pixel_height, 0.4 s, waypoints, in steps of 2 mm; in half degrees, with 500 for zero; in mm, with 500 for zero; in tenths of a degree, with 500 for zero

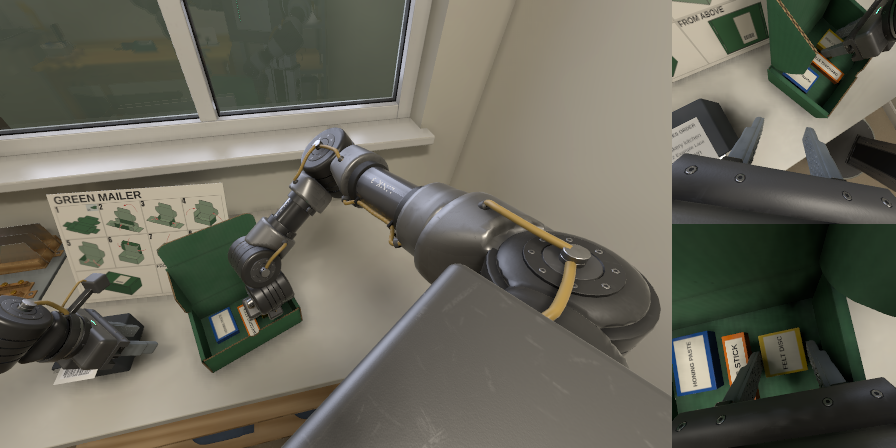R -179 676 366, -22 91 34, 84 0 54, 57. L -380 537 219, 22 91 34, 85 0 -52, 51. Base. Camera 1467, 0 71 70, 100 0 0

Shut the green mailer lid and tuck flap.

R265295419 L144326474489478489497 B500500500
